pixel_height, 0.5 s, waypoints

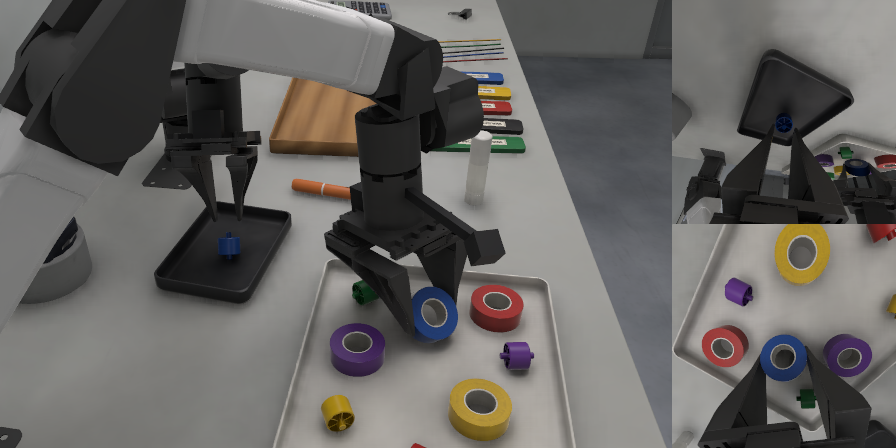R 90 433 482, 10 99 -11, -79 1 -61, 52. L -126 413 633, 2 90 -43, 100 -2 1, 25. Camera 464, 0 56 83, 100 0 0

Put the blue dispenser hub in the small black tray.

R424317019499500500499 L226147116500499500550
